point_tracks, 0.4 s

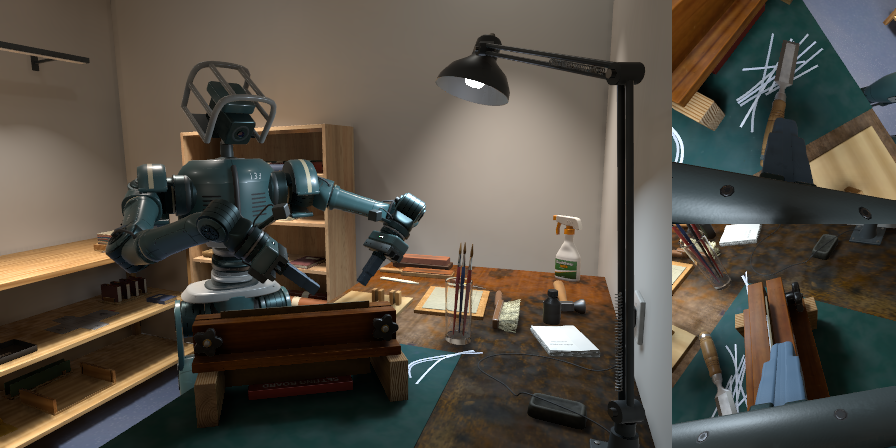R -45 117 858, 78 59 20, 14 14 -98, 0. L 66 131 1091, -56 81 -16, -43 -12 90, 0. Base. Camera 454, -3 -99 -15
0: (258.2, 248.5, 0.835)
1: (310.2, 284.4, 0.868)
2: (311.1, 287.3, 0.849)
10: (389.9, 236.9, 1.110)
11: (360.6, 277.4, 1.100)
12: (364.7, 279.3, 1.082)
base: (0.000, 0.000, 0.000)

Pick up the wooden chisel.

0: (258.1, 248.6, 0.835)
1: (310.1, 284.5, 0.868)
2: (311.0, 287.4, 0.849)
10: (387.2, 257.5, 1.112)
11: (353.9, 295.9, 1.120)
12: (366.3, 302.8, 1.066)
